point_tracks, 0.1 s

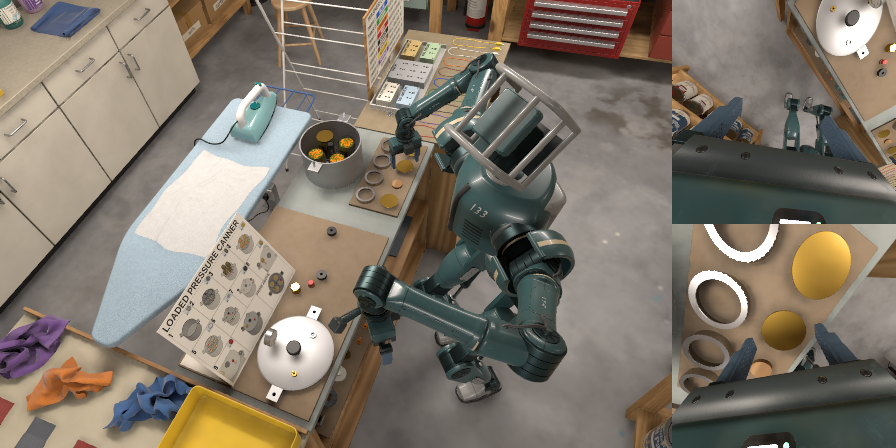R 261 -237 1854, 11 60 79, 95 -30 10, 82. L 91 236 1051, 11 59 80, -23 -77 60, 110. Base. Camera 1409, -11 -60 -79
0: (404.2, 136.9, 1.759)
1: (391.4, 164.3, 1.849)
2: (416.6, 156.6, 1.859)
10: (375.0, 307.5, 0.956)
11: (369.4, 306.8, 1.091)
12: (386.4, 361.4, 1.012)
base: (0.000, 0.000, 0.000)

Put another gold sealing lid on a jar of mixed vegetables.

0: (404.2, 140.0, 1.771)
1: (391.5, 167.0, 1.861)
2: (416.5, 159.3, 1.871)
10: (374.8, 307.5, 0.956)
11: (369.3, 306.7, 1.091)
12: (386.2, 361.3, 1.012)
